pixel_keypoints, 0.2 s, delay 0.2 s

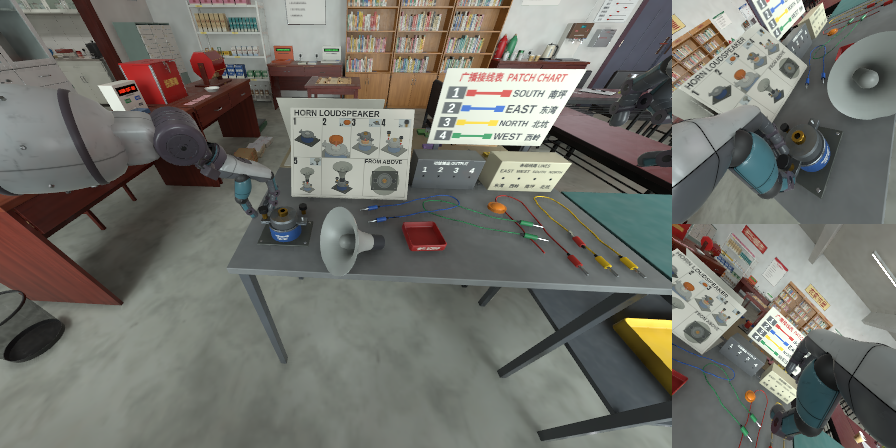R 461 -133 347, 19 43 88, 1 -90 43, 40, tips 22 17 145, 22 99 147, 9 54 93. L -206 -44 619, -2 75 66, -66 49 -57, 29, tips 21 -33 153, 28 -83 155, 6 -82 154. Base. Camera 1273, 0 -75 -66

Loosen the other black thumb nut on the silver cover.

R883244500808395497784349503t499500500i499500499m500500501 L415416497418477512433473483t500500500i502501500m500501500 B500500500
